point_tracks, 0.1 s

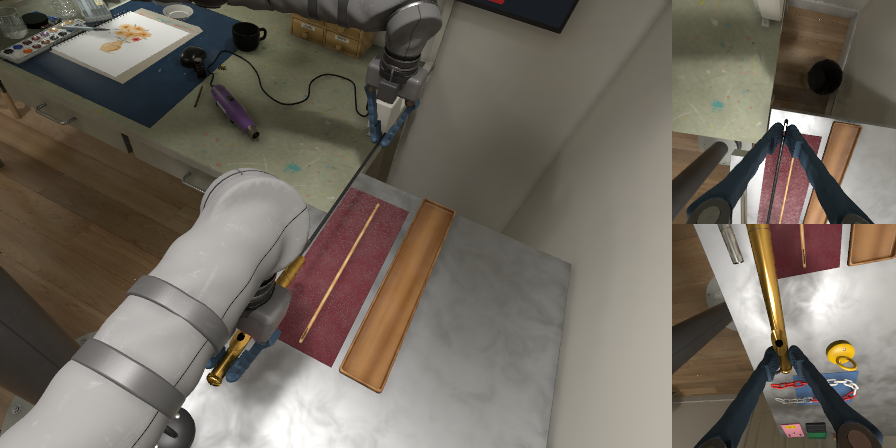R -139 173 510, -27 71 65, 88 46 -13, 17. L 94 -178 824, -9 58 81, 89 41 -20, 4. Camera 1445, 12 -62 -78
0: (235.9, 305.1, 0.432)
1: (212.9, 352.3, 0.512)
2: (237.2, 367.0, 0.507)
10: (392.9, 85.8, 0.727)
11: (386.1, 138.2, 0.821)
12: (375.3, 133.8, 0.826)

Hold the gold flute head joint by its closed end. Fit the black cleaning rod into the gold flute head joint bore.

0: (244.8, 292.9, 0.441)
1: (226.5, 344.3, 0.521)
2: (239.6, 352.1, 0.518)
10: (391.8, 87.0, 0.724)
11: (384.1, 139.1, 0.819)
12: (375.2, 135.4, 0.823)
